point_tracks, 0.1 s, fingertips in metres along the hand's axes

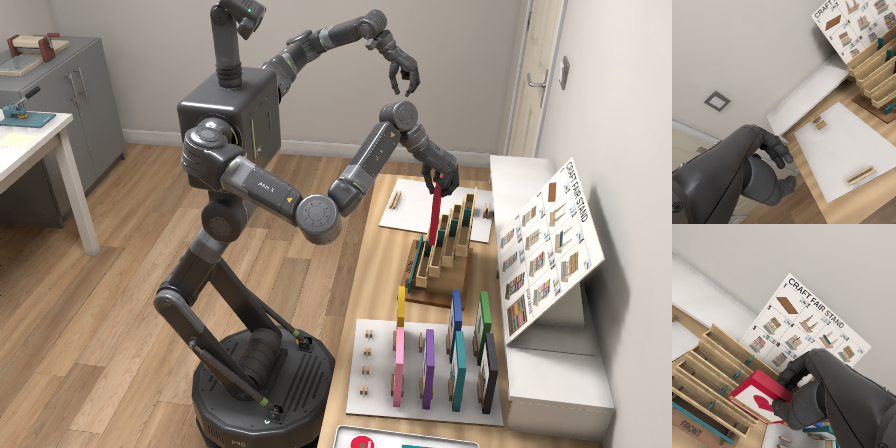R 254 -84 1533, 3 83 56, 98 9 -18, 11, tips 15 32 124, 23 58 125, 6 58 125, -10 42 56, -22 42 51. L 208 -415 1942, 1 82 57, -96 -14 23, 16, tips 15 -31 124, 24 -62 126, 6 -63 125, -10 -40 66, -21 -39 60. Base. Camera 1128, -1 -82 -57
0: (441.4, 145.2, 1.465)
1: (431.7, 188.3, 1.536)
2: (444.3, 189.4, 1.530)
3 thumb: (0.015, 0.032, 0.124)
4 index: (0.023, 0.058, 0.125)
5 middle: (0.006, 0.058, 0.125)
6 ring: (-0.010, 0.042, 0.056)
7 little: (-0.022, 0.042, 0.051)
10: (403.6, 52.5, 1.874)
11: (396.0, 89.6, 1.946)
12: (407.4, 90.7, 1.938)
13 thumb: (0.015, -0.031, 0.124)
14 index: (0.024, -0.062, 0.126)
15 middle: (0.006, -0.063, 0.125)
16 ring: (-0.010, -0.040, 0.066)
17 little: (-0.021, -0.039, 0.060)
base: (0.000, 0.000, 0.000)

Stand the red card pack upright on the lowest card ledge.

0: (442.0, 131.2, 1.513)
1: (434.9, 173.7, 1.583)
2: (442.8, 174.4, 1.579)
3 thumb: (0.017, 0.049, 0.118)
4 index: (0.022, 0.050, 0.122)
5 middle: (0.005, 0.049, 0.121)
6 ring: (-0.010, 0.042, 0.057)
7 little: (-0.021, 0.042, 0.051)
10: (403.5, 52.6, 1.874)
11: (396.0, 89.7, 1.946)
12: (407.3, 90.7, 1.938)
16 ring: (-0.010, -0.040, 0.065)
